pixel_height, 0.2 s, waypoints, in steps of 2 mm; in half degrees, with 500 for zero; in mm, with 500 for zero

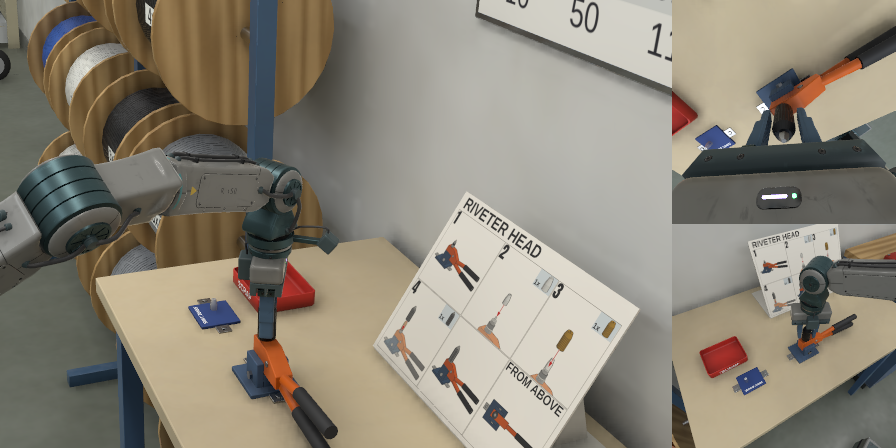R -62 750 1332, 0 100 0, -4 0 -100, 37. Camera 1703, 2 40 92, 100 -6 0

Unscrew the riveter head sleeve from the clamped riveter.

R267322476500577500500
